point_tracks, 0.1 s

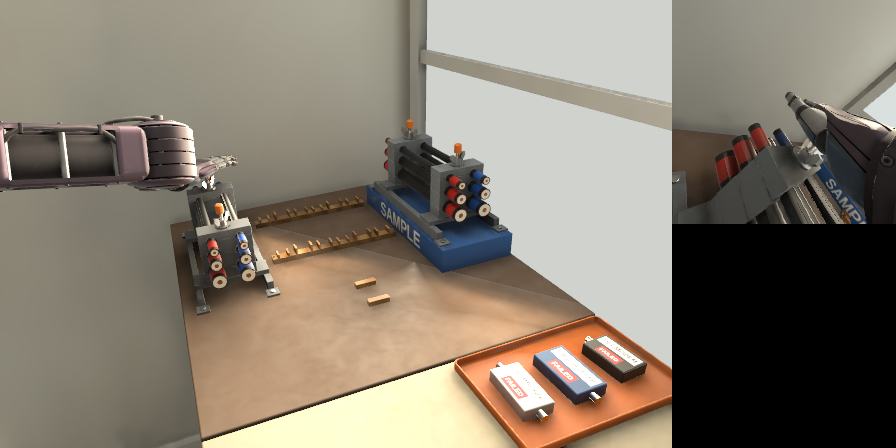R -277 -72 1126, 26 59 77, 34 -80 50, 25, tips 47 87 62, 23 120 82, 4 129 86, -15 122 82, -34 103 72. Base. Camera 529, -7 -89 -44
0: (183.2, 153.0, 1.034)
1: (205.1, 198.3, 1.115)
2: (214.4, 182.8, 1.137)
3: (0.047, 0.087, 0.062)
4: (0.023, 0.120, 0.082)
5: (0.004, 0.129, 0.086)
6: (-0.015, 0.122, 0.082)
7: (-0.034, 0.103, 0.072)
base: (0.000, 0.000, 0.000)

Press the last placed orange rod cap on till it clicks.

0: (184.4, 158.9, 1.039)
1: (205.8, 203.7, 1.120)
2: (215.1, 188.2, 1.143)
4: (0.022, 0.120, 0.082)
7: (-0.033, 0.103, 0.072)
